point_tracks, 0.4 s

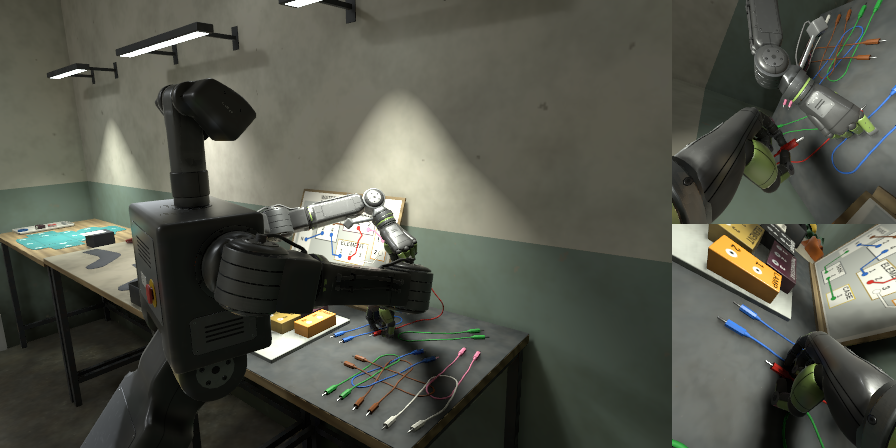R 124 309 1249, 4 98 22, -53 -17 83, 11, tips 17 28 106, 18 65 106, 6 43 74, -10 40 66, -22 39 60. L 191 137 1283, 27 92 30, -40 -18 90, 0, tips 17 -35 106, 19 -55 108, 6 -45 63, -10 -43 56, -22 -42 51. Base. Camera 564, -4 -98 -21
0: (378.9, 293.5, 1.223)
1: (383.0, 336.3, 1.236)
2: (376.1, 332.1, 1.262)
3: (0.017, 0.028, 0.106)
4: (0.018, 0.065, 0.106)
5: (0.006, 0.043, 0.074)
6: (-0.010, 0.040, 0.066)
7: (-0.022, 0.039, 0.060)
10: (392.1, 232.8, 1.248)
11: (399.9, 270.1, 1.293)
12: (403.7, 272.0, 1.274)
13: (0.017, -0.035, 0.106)
14: (0.019, -0.055, 0.108)
15: (0.006, -0.045, 0.063)
16: (-0.010, -0.043, 0.056)
17: (-0.022, -0.042, 0.051)
base: (0.000, 0.000, 0.000)

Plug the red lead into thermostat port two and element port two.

0: (379.2, 293.2, 1.223)
1: (382.7, 335.7, 1.238)
2: (377.4, 332.5, 1.258)
3: (0.017, 0.033, 0.106)
4: (0.018, 0.060, 0.108)
5: (0.006, 0.044, 0.074)
7: (-0.021, 0.039, 0.060)
10: (392.1, 232.8, 1.248)
11: (400.0, 270.1, 1.293)
12: (403.8, 272.0, 1.275)
13: (0.019, -0.044, 0.102)
14: (0.021, -0.045, 0.101)
15: (0.006, -0.045, 0.064)
16: (-0.010, -0.042, 0.056)
17: (-0.021, -0.042, 0.051)
